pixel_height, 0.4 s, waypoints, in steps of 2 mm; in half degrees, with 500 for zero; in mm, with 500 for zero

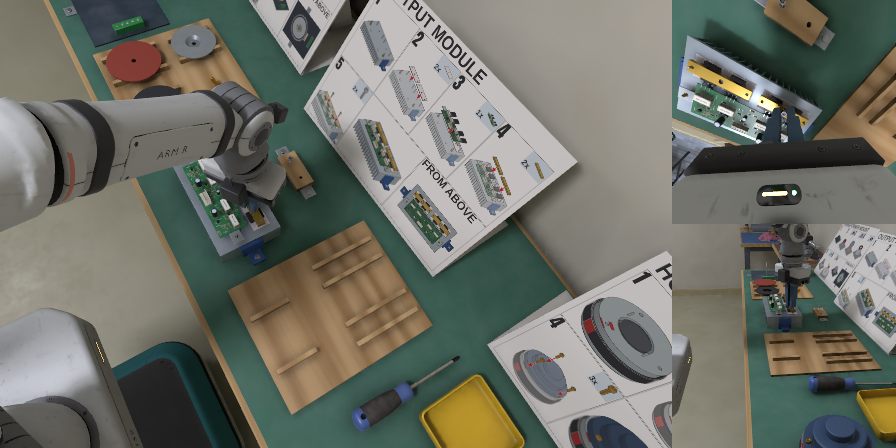R -69 666 328, 0 100 1, 91 0 -41, 8. Camera 1581, 10 91 40, 99 -11 0

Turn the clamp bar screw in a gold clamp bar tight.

R249201456500500500515
